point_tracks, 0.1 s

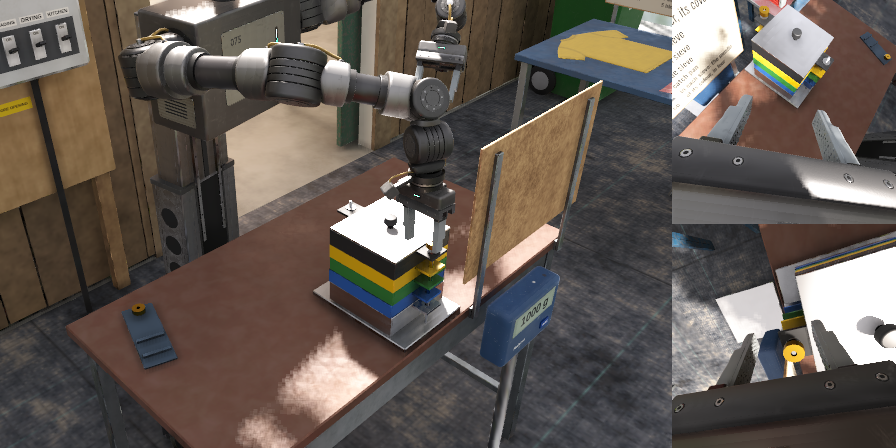R 174 31 1402, 2 87 50, -68 -35 64, 62. L 226 -300 1636, -23 96 -17, -95 -18 26, 71. Base. Camera 1049, 1 -83 -55
0: (425.3, 184.3, 1.342)
1: (438.5, 246.1, 1.375)
2: (407.2, 230.9, 1.428)
10: (443.0, 46.1, 1.655)
11: (413.4, 91.0, 1.647)
12: (452.1, 96.2, 1.624)
base: (0.000, 0.000, 0.000)

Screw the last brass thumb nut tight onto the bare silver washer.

0: (422.1, 184.8, 1.339)
1: (434.3, 247.0, 1.372)
2: (404.1, 231.0, 1.426)
10: (442.8, 46.1, 1.655)
11: (413.3, 91.1, 1.647)
12: (452.0, 96.2, 1.624)
